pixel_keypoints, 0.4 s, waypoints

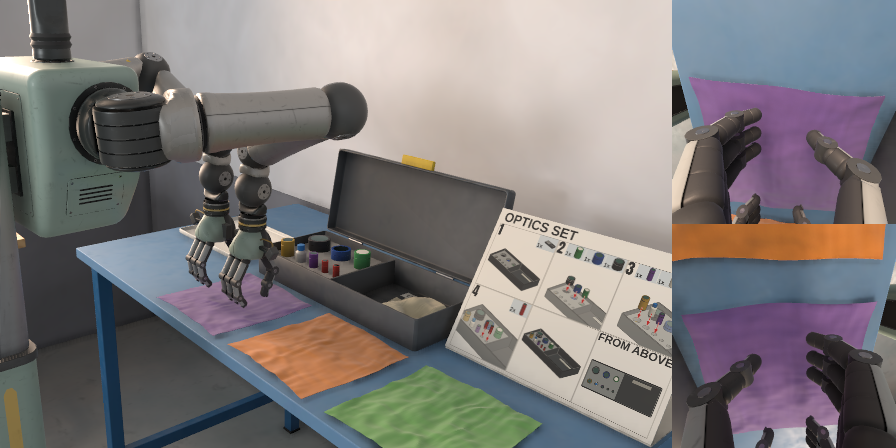R -185 150 1507, -5 96 28, -76 14 -64, 51, tips 0 -36 145, 23 33 147, 0 34 146, -23 34 147. L -277 117 1612, -5 96 27, 76 -14 64, 52, tips 0 35 145, 23 -34 147, 0 -34 147, -23 -34 147. Base. Camera 647, 2 -95 -30

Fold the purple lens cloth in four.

R416540505430612507400623504t500500500i500500500m500500500r500500500 L381515505396584507366594504t500500500i500501500m500500500r500501500 B500500500
